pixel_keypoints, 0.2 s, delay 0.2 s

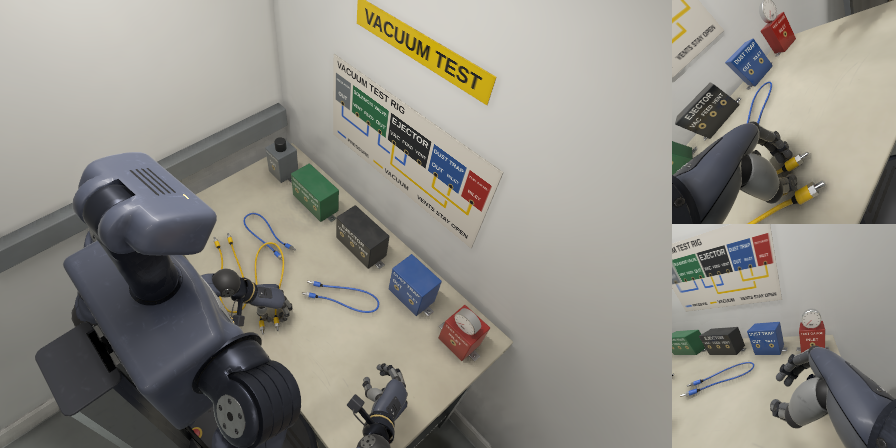R 94 366 1122, -32 -12 94, 84 -49 22, 26, tips 15 26 125, 24 67 125, 6 68 125, -10 40 66, -21 39 60. L -175 270 1344, 1 65 76, -98 17 -13, 22, tips 15 -28 124, 24 -65 125, 7 -65 125, -10 -40 66, -21 -39 60. Base. Camera 1246, 1 -61 -79

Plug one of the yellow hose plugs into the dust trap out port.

R560761500531732501545718499t500500500i500500500m500499500l500500500 L434606501436640502442637500t500493500i500508500m500508500l500500500 B500500500
